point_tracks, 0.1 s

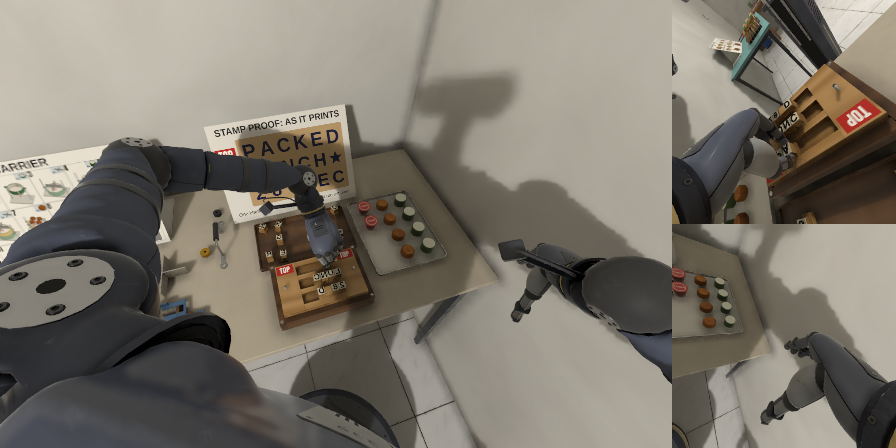R 328 109 482, 0 61 79, 49 -69 53, 96, tips 15 -12 123, 21 106 124, 4 106 125, -13 107 122, -28 104 102. L -26 94 726, 18 59 79, -31 -73 61, 5, tips 15 -34 124, 16 -62 125, 7 -45 63, -10 -43 56, -22 -42 51. Base. Head 29 52. Camera 709, 0 -61 -79
0: (566.8, 248.4, 0.387)
1: (516.7, 313.6, 0.451)
2: (525.2, 260.1, 0.513)
3: (0.015, -0.012, 0.123)
4: (0.021, 0.106, 0.124)
5: (0.004, 0.106, 0.125)
6: (-0.013, 0.107, 0.122)
7: (-0.028, 0.104, 0.102)
10: (314.4, 233.2, 0.632)
11: (323.8, 254.6, 0.734)
12: (326.6, 262.2, 0.719)
13: (0.015, -0.034, 0.124)
14: (0.016, -0.062, 0.125)
15: (0.007, -0.045, 0.063)
16: (-0.010, -0.043, 0.056)
17: (-0.022, -0.042, 0.051)
base: (0.000, 0.000, 0.000)
head: (0.513, 0.912)

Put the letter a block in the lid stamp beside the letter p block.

0: (566.7, 248.2, 0.387)
1: (516.5, 313.5, 0.451)
2: (525.0, 260.0, 0.513)
10: (315.6, 235.6, 0.630)
11: (324.8, 256.1, 0.733)
12: (327.0, 262.4, 0.721)
13: (0.016, -0.044, 0.121)
14: (0.017, -0.051, 0.122)
16: (-0.010, -0.044, 0.055)
